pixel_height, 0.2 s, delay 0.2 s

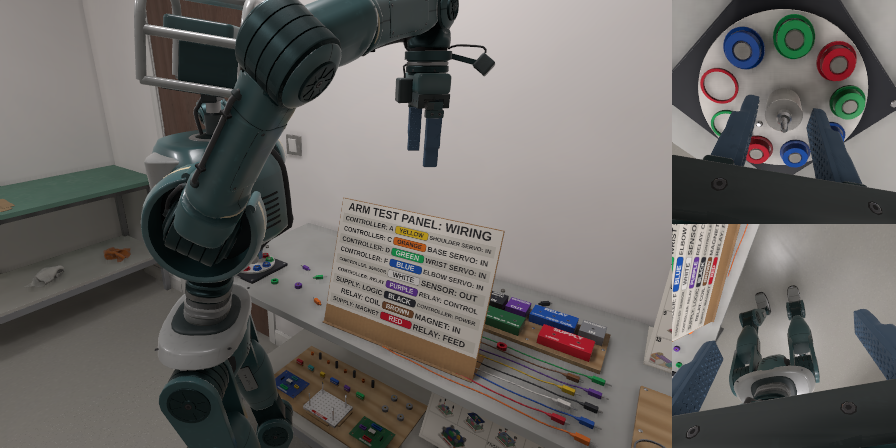R 139 145 683, 0 100 0, 4 0 -100, 110. L -295 650 1334, 1 100 0, 100 -1 -5, 42. Base. Camera 701, 0 37 93, 100 0 0

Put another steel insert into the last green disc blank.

R420150556 L257242087525473503483 B500500500
